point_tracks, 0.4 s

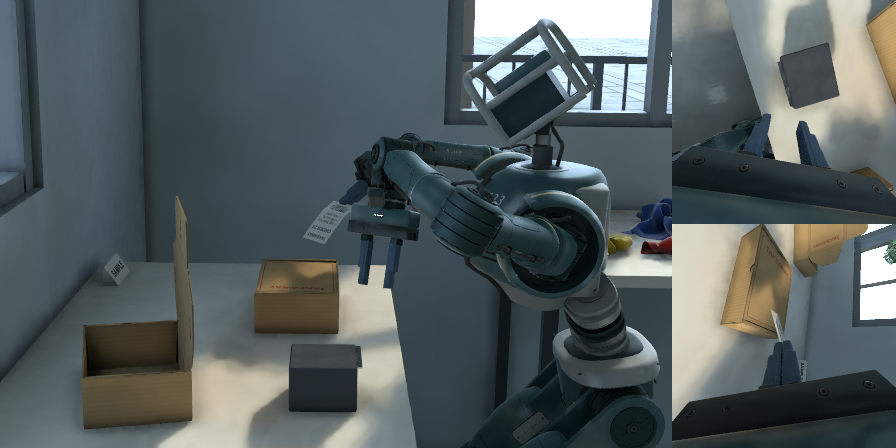R 23 -49 2294, -68 59 -43, -36 -78 -51, 0. L 68 93 1737, -14 99 -1, -88 -12 47, 36. Base. Camera 668, 1 -97 -22
0: (381.0, 169.8, 2.346)
1: (347.0, 204.4, 2.299)
2: (343.8, 197.2, 2.289)
10: (385.1, 207.7, 1.739)
11: (360.3, 276.1, 1.750)
12: (390.4, 280.9, 1.724)
base: (0.000, 0.000, 0.000)

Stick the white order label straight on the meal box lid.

0: (380.9, 169.8, 2.346)
1: (347.0, 204.4, 2.299)
2: (343.7, 197.2, 2.289)
10: (385.0, 207.8, 1.738)
11: (360.2, 276.2, 1.750)
12: (390.3, 281.0, 1.724)
base: (0.019, -0.038, -0.002)
